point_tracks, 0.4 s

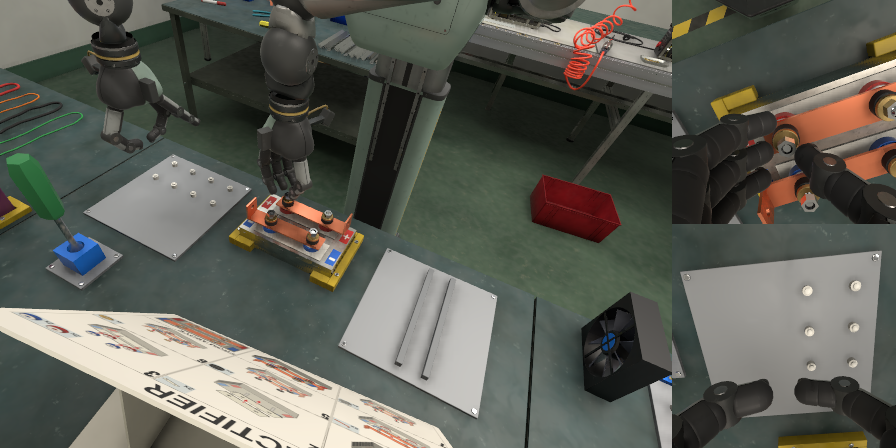R -344 -144 623, -13 69 71, 45 -60 66, 13, tips 0 -16 129, 23 102 129, 0 14 130, -23 101 130. L -88 -68 633, -11 69 71, 64 60 -48, 14, tips 0 17 145, 23 -14 147, 0 -15 147, -23 -15 147. Base. Camera 517, 12 -69 -72
0: (124.6, 77.6, 0.538)
1: (137.5, 147.5, 0.613)
2: (152.3, 139.4, 0.634)
3: (0.000, -0.016, 0.129)
4: (0.023, 0.102, 0.129)
5: (0.000, 0.014, 0.130)
6: (-0.023, 0.101, 0.130)
10: (287.7, 128.0, 0.548)
11: (292.5, 191.1, 0.625)
12: (281.9, 181.0, 0.642)
13: (0.000, 0.017, 0.145)
14: (0.023, -0.014, 0.147)
15: (0.000, -0.015, 0.147)
16: (-0.023, -0.015, 0.147)
base: (0.000, 0.000, 0.000)

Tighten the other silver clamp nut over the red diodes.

0: (124.7, 77.9, 0.538)
1: (137.6, 147.8, 0.613)
2: (152.3, 139.7, 0.634)
3: (0.000, -0.016, 0.128)
4: (0.023, 0.102, 0.130)
6: (-0.023, 0.102, 0.129)
10: (288.5, 129.5, 0.546)
11: (296.9, 186.8, 0.636)
12: (278.2, 186.4, 0.631)
13: (0.000, 0.017, 0.144)
15: (0.000, -0.016, 0.147)
